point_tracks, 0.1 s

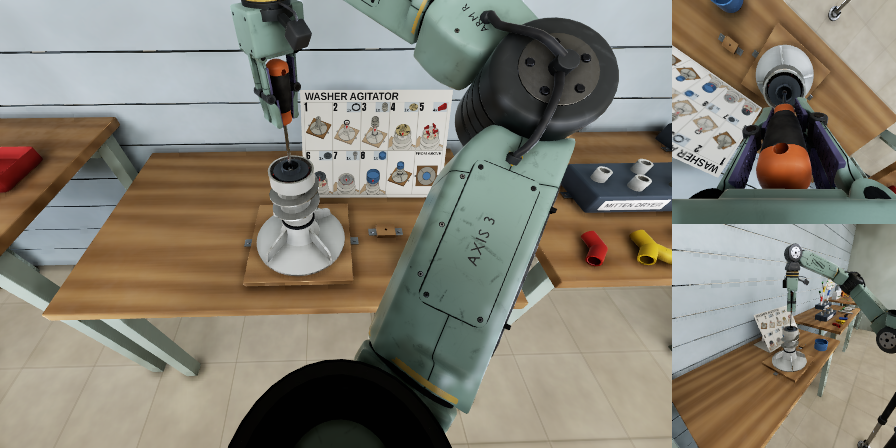R -91 -196 487, 0 66 75, -78 47 -41, 29. Base. Head 2 49. Camera 608, 0 -66 -75
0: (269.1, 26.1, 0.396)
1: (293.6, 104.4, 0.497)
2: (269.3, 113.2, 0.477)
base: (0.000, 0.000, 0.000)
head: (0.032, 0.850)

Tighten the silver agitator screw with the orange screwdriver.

0: (269.8, 28.4, 0.399)
1: (287.8, 109.9, 0.490)
2: (276.0, 110.7, 0.488)
